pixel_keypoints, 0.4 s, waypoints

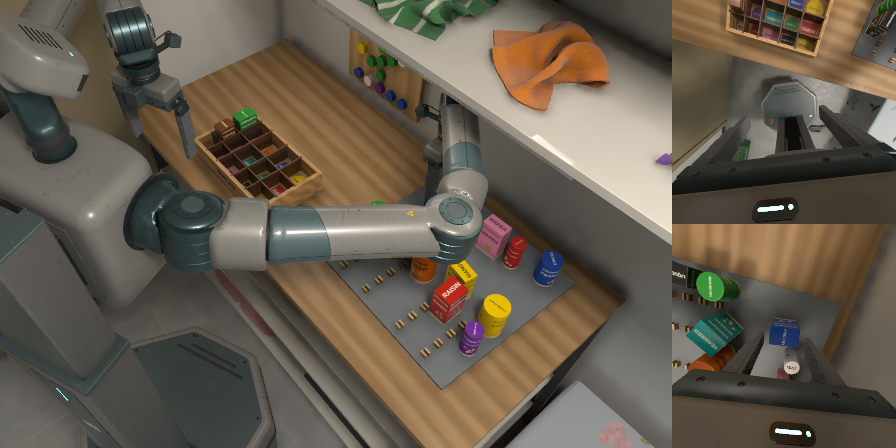R 257 -93 1414, 0 62 79, 73 -54 42, 73. L -358 -174 1202, -1 62 79, 89 37 -28, 128. Base. Camera 1177, 0 -62 -79

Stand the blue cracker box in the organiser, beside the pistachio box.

R608406522589471521613443520 L314306500357392500300357500 B500500500
